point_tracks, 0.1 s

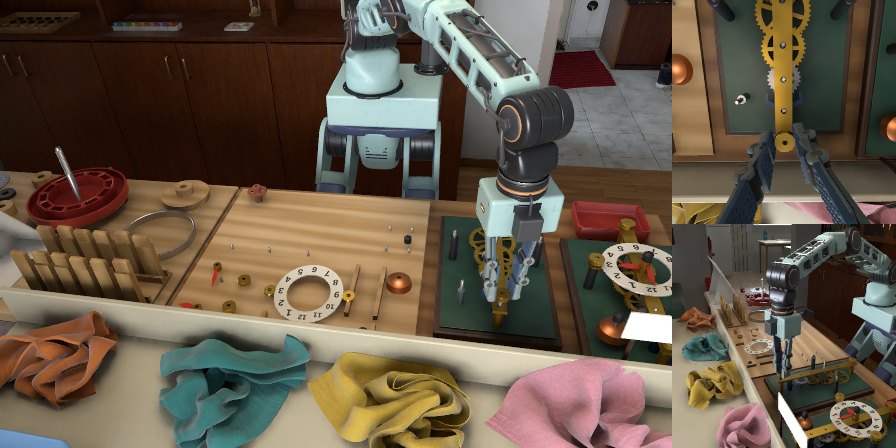R 254 94 790, 7 79 61, 100 -8 0, 24. Base. Camera 681, -6 -79 -61
0: (513.3, 222.5, 0.717)
1: (487.6, 285.7, 0.790)
2: (516.2, 283.3, 0.790)
base: (0.000, 0.000, 0.000)

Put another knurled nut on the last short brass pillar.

0: (512.6, 224.9, 0.720)
1: (490.6, 287.4, 0.793)
2: (512.0, 285.6, 0.793)
